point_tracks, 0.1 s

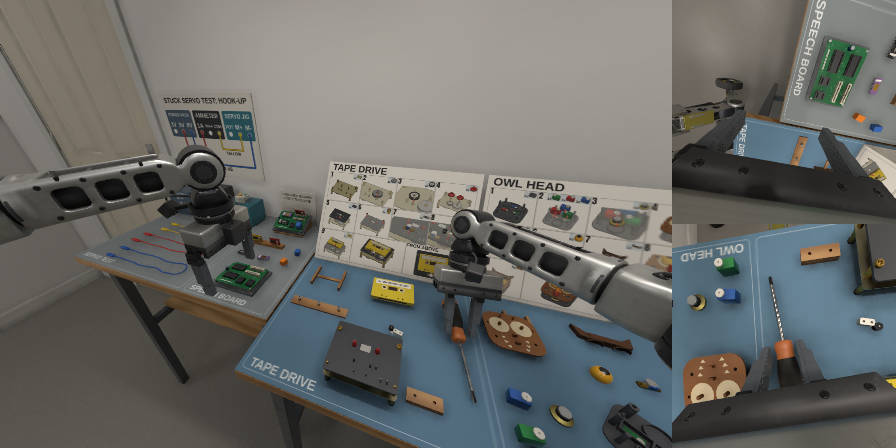R 250 210 453, -9 99 5, -98 -10 18, 34. L -212 92 455, 0 87 49, 33 -46 82, 102. Base. Camera 434, 0 -87 -49
0: (466.1, 268.7, 0.446)
1: (473.0, 329.6, 0.448)
2: (444.4, 324.7, 0.457)
10: (215.0, 216.1, 0.396)
11: (249.9, 251.4, 0.505)
12: (206.5, 289.8, 0.404)
base: (0.000, 0.000, 0.000)

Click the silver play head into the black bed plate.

0: (473.7, 254.8, 0.427)
1: (481.1, 318.3, 0.429)
2: (451.4, 313.8, 0.437)
10: (214.8, 216.1, 0.395)
11: (249.8, 251.5, 0.504)
12: (206.4, 289.9, 0.404)
